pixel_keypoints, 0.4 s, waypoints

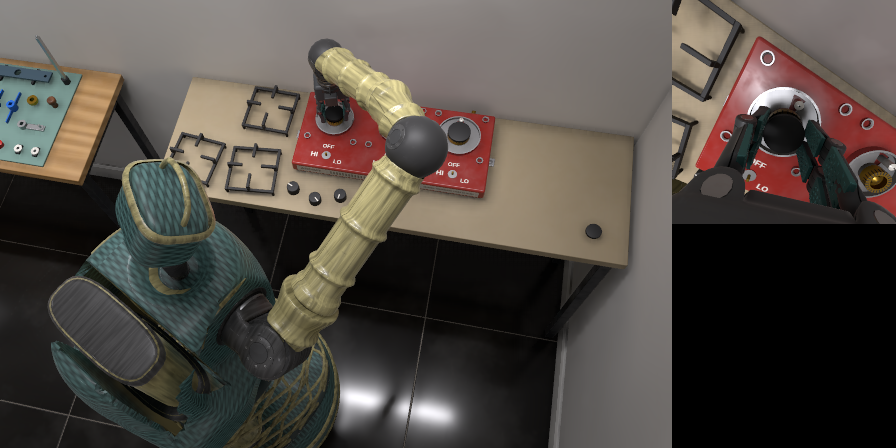R -5 -306 1856, 8 41 91, 100 -8 -5, 47. Base. Camera 2482, -8 -41 -91

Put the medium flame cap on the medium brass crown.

R493293503487333503508330503 B500500500
